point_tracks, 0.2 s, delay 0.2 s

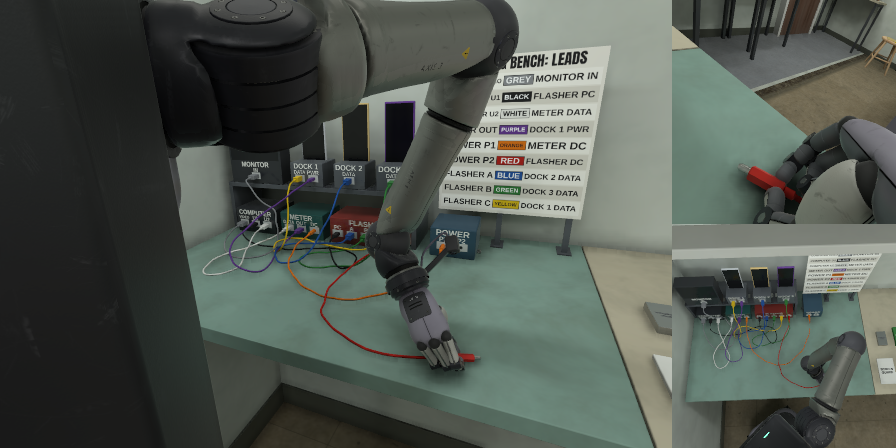R 173 195 525, 54 82 21, -12 32 -94, 1, tips 15 28 90, 16 46 91, 5 37 59, -8 34 52. Base. Camera 362, -5 -94 -33
0: (416.5, 295.8, 0.499)
1: (456.8, 357.1, 0.535)
2: (459.7, 367.2, 0.515)
3: (0.015, 0.028, 0.090)
4: (0.016, 0.046, 0.091)
5: (0.005, 0.037, 0.059)
6: (-0.008, 0.034, 0.052)
base: (0.000, 0.000, 0.000)

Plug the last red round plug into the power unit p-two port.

0: (417.3, 282.9, 0.493)
1: (458.2, 346.1, 0.528)
2: (461.0, 355.4, 0.510)
3: (0.015, 0.031, 0.088)
4: (0.016, 0.044, 0.090)
5: (0.005, 0.037, 0.055)
6: (-0.008, 0.034, 0.050)
